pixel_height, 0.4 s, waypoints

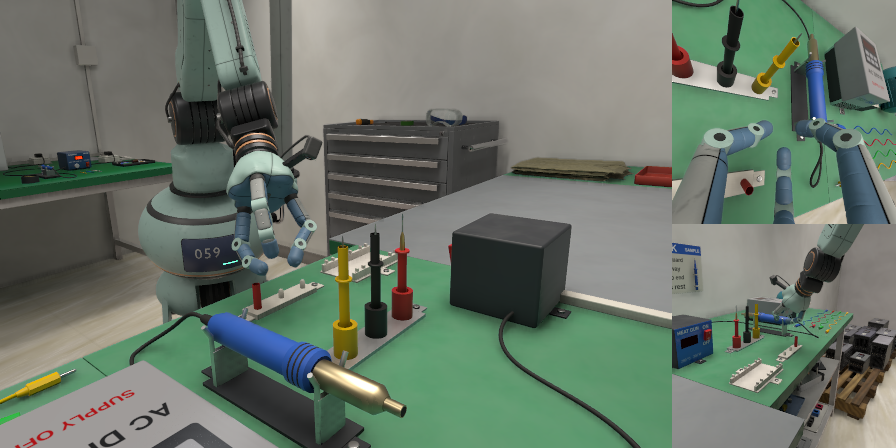R -80 185 543, 20 68 -70, -89 -18 -43, 31, tips 0 -23 147, 21 12 146, -21 12 146. Base. Camera 288, -1 26 97, 100 3 0

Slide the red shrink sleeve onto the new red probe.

R247271067495509476501t500500500i500499500m500500500
